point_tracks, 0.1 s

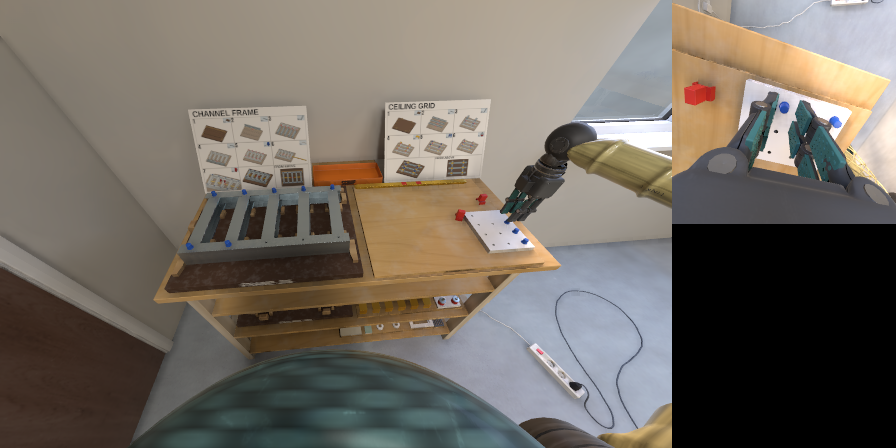R 561 -36 704, 0 70 72, 9 72 -69, 25. Base. Head 0 46. Camera 553, 0 -70 -72
0: (538.4, 179.5, 0.617)
1: (508.9, 206.6, 0.719)
2: (518.3, 216.4, 0.688)
base: (0.000, 0.000, 0.000)
head: (0.000, 0.800)

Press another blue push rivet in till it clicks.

0: (535.0, 183.5, 0.627)
1: (506.5, 209.7, 0.729)
2: (515.6, 219.5, 0.698)
